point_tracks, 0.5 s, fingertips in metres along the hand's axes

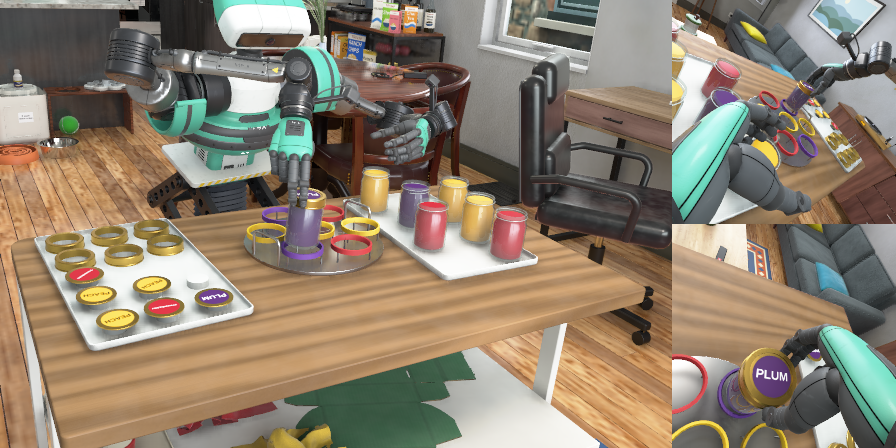R -67 -57 1297, -5 93 37, -3 37 -93, 59, tips 14 11 125, 23 88 125, 5 82 125, -10 43 56, -22 42 51. L 109 -194 1632, -95 26 -17, -26 -38 89, 83, tips 15 2 125, 21 -96 125, 4 -96 125, -13 -96 122, -27 -93 108. Base. Camera 580, 6 -93 -37
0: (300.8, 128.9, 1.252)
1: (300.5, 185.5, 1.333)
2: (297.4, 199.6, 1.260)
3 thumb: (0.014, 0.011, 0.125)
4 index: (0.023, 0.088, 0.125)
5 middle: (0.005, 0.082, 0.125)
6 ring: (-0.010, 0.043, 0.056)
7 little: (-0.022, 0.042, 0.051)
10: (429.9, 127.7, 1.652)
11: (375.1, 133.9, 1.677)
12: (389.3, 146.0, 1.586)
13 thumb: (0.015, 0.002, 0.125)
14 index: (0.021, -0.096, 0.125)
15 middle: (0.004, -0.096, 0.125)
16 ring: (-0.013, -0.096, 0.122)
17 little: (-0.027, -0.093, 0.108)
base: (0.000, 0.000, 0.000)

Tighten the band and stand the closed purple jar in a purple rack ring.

0: (300.7, 127.9, 1.252)
1: (300.1, 185.8, 1.326)
2: (297.7, 197.2, 1.267)
3 thumb: (0.016, 0.033, 0.122)
4 index: (0.021, 0.072, 0.125)
5 middle: (0.005, 0.076, 0.124)
6 ring: (-0.011, 0.043, 0.056)
10: (432.0, 153.5, 1.688)
11: (379.5, 164.5, 1.676)
12: (406.6, 177.6, 1.599)
14 index: (0.021, -0.096, 0.126)
15 middle: (0.004, -0.095, 0.125)
17 little: (-0.028, -0.097, 0.106)
